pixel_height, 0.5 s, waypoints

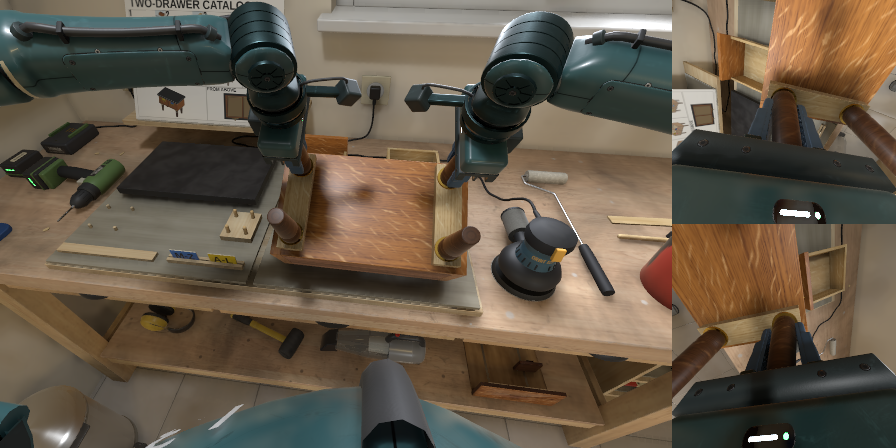R 185 283 401, 6 88 46, 11 -47 88, 31. L -61 281 434, 5 88 47, -11 47 -88, 31. Base. Head 8 45. Camera 540, 0 71 71, 100 0 0

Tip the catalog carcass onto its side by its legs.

R461178267541500495469 L291166269539501495469 B500500500 E501500
